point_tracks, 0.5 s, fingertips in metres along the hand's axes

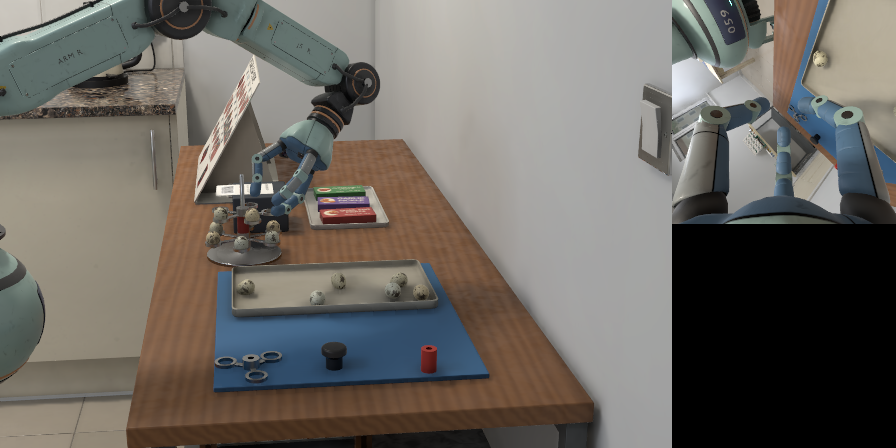R -106 -42 1692, -53 78 -33, 84 52 -12, 38, tips 0 -27 146, 23 13 147, -24 14 146. Base. Camera 637, -1 -95 -30
0: (310.0, 141.8, 1.731)
1: (255.5, 188.0, 1.696)
2: (285.3, 206.6, 1.689)
3 thumb: (0.000, -0.027, 0.146)
4 index: (0.023, 0.013, 0.147)
5 middle: (-0.024, 0.014, 0.146)
base: (0.000, 0.000, 0.000)

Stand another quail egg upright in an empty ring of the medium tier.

0: (345.7, 154.9, 1.653)
1: (299.2, 208.4, 1.701)
2: (321.9, 227.6, 1.671)
